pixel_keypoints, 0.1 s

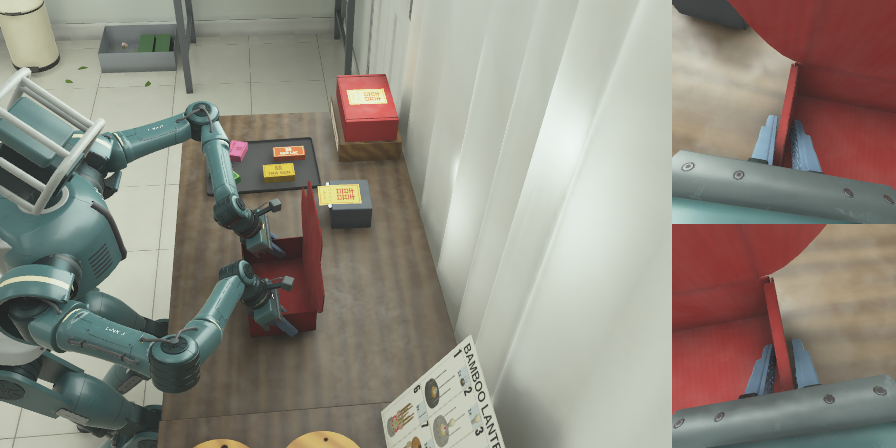R -107 240 1619, 53 61 59, 17 61 -77, 22. L -145 66 1772, 51 47 72, 16 77 -61, 18. Base. Camera 1341, 3 -71 -71

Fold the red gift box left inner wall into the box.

R425615506454647504456666504 L418507504445545506443531503 B500500500
